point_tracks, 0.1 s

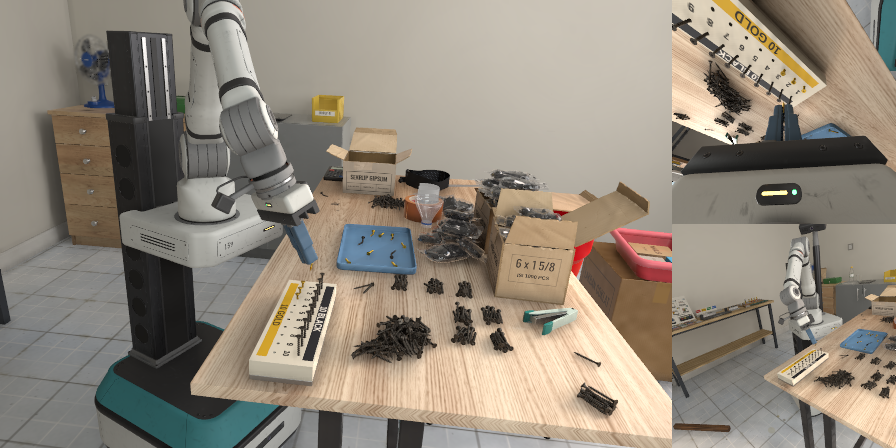R -46 50 803, 36 86 36, -59 -9 80, 2. Base. Camera 412, 4 -94 -33
0: (276.6, 188.7, 0.760)
1: (310.3, 254.9, 0.794)
2: (302.8, 253.0, 0.812)
base: (0.000, 0.000, 0.000)

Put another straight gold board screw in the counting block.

0: (254.1, 200.6, 0.724)
1: (296.0, 264.7, 0.765)
2: (290.5, 261.5, 0.782)
